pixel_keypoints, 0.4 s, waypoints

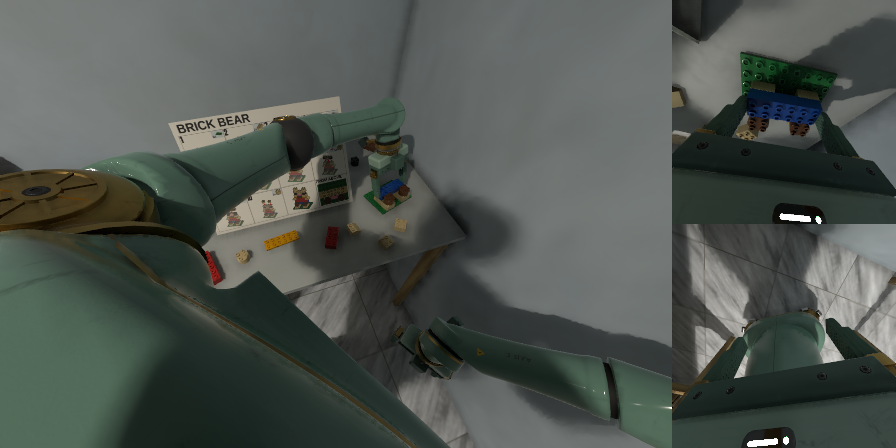R 205 343 589, 0 58 81, 77 52 -37, 110. L 169 -120 704, 20 71 68, 81 -51 29, 95. Base. Head 40 54. Camera 1314, 0 -58 -81

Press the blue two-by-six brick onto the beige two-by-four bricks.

R592684500 L551389500568428503537455497 B500500500 E500500
